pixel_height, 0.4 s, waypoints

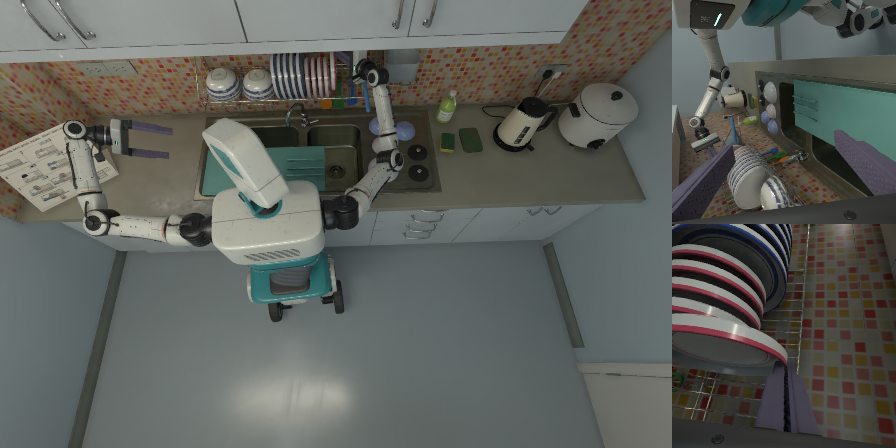R -16 916 1140, -59 19 78, 0 -97 24, 3. L -629 952 722, 84 50 18, -49 86 -11, 128. Base. Camera 1350, -2 92 39, 100 2 0

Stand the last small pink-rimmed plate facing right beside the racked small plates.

R335053400480501501498 L166143398 B500500500
